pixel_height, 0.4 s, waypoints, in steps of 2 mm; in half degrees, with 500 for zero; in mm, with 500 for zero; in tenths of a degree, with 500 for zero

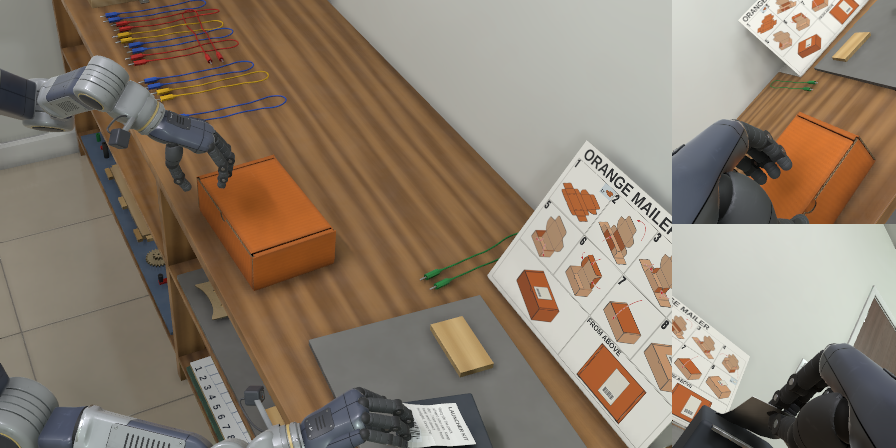R 129 1000 753, 90 39 19, 39 -92 8, 0, tips 15 41 124, 23 50 126, 4 53 125, -12 46 120, -27 49 109. L -185 949 1196, 17 98 1, -98 18 -7, 44, tips 15 -17 124, 21 -76 125, 4 -76 125, -12 -77 122, -28 -78 109. Base. Camera 1925, 3 65 76, 100 -4 0

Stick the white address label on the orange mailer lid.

R409405477499500504500t502518493i497488495m500495497r500500500l500500500 L203181488500500500499t500500500i500500500m500500500r500500500l500500500 B500500500
